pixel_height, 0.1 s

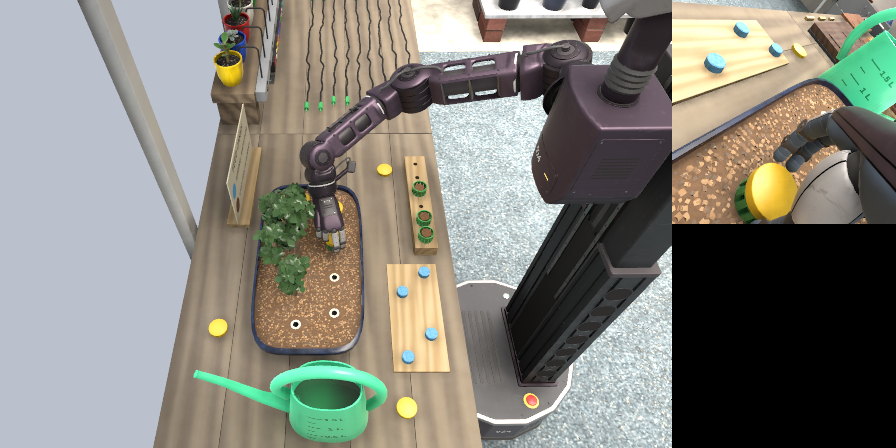R -8 968 682, 0 100 0, 26 0 -97, 47, tips 12 9 104, 20 69 105, 6 70 105, -8 33 55, -18 33 50. Base. Camera 1060, 0 80 60, 100 1 0

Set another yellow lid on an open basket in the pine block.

R333231112500500500502t500499500i500501500m500501500r500501501l500500499 B500500500
